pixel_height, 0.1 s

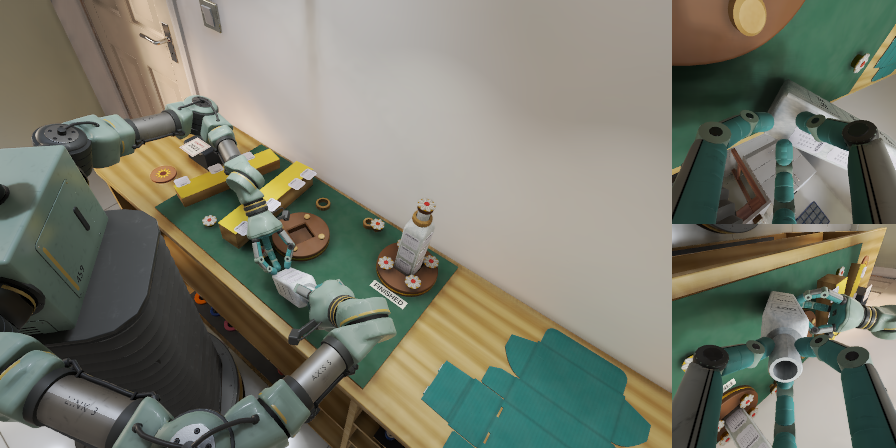R -23 703 414, -39 69 61, -4 -67 74, 23, tips 0 -19 146, 16 11 146, -17 11 146. L -118 826 572, 36 71 -60, 92 -37 11, 25, tips 0 22 146, 17 -10 146, -17 -10 146. Base. Camera 898, 3 75 66, 100 -4 0

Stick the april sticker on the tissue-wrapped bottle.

R311295194500500500485t502519490i476485484m525488485 L274259078494500496505t500502501i502499500m498499500 B500500500
